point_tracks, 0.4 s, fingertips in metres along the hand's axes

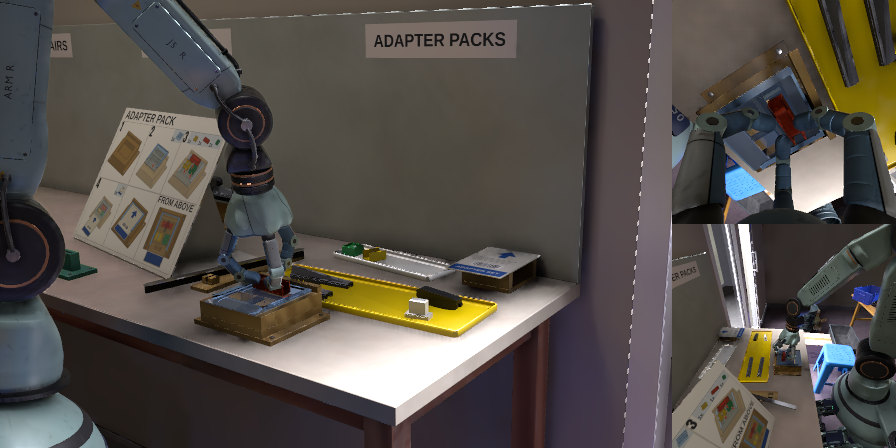R -100 86 1152, 10 91 39, 99 -4 -15, 20, tips 0 -18 132, 17 10 133, -15 7 131. Base. Camera 414, -3 -97 -24
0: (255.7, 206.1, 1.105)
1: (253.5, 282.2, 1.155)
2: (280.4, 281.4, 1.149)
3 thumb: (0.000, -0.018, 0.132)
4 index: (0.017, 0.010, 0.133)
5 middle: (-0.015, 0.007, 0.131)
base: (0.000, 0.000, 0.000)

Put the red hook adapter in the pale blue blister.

0: (256.0, 210.3, 1.102)
1: (258.8, 286.3, 1.152)
2: (275.8, 285.7, 1.148)
3 thumb: (0.000, -0.017, 0.131)
4 index: (0.012, 0.007, 0.130)
5 middle: (-0.013, 0.007, 0.130)
